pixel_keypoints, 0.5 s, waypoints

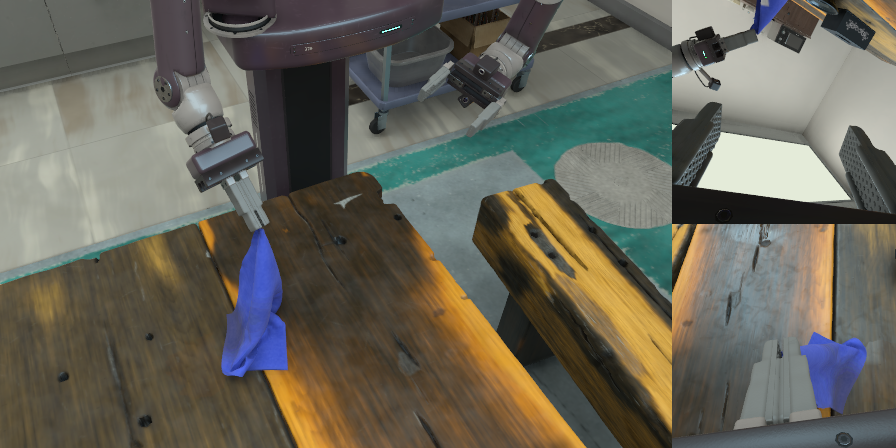R -116 -5 893, 47 88 9, -78 46 -43, 3. L 193 -194 1035, -64 60 -48, 75 62 -23, 94. Camera 865, 0 -70 -72

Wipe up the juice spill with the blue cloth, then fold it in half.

R411344505455448504445457506 L648278500
